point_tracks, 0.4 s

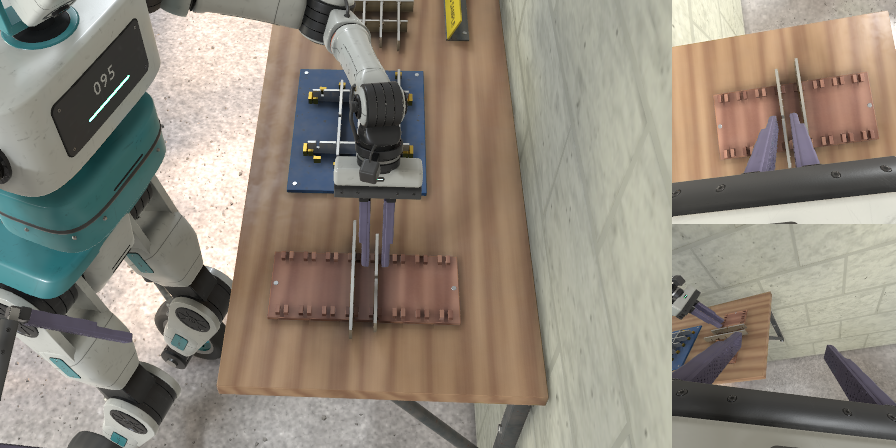R -264 200 924, 84 25 48, -13 96 -27, 128. L 62 52 1264, 0 85 52, -100 -3 5, 20. Base. Camera 1921, -2 -62 -79
0: (-1.3, 379.8, 0.866)
1: (119.7, 332.3, 0.943)
2: (93.3, 461.9, 0.904)
10: (376.6, 189.2, 1.201)
11: (361.9, 255.3, 1.264)
12: (386.9, 256.1, 1.263)
base: (0.000, 0.000, 0.000)

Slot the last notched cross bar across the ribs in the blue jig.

0: (-1.6, 379.6, 0.865)
1: (119.4, 332.0, 0.943)
2: (93.2, 461.6, 0.904)
10: (377.4, 198.1, 1.201)
11: (363.2, 264.0, 1.264)
12: (388.2, 264.8, 1.262)
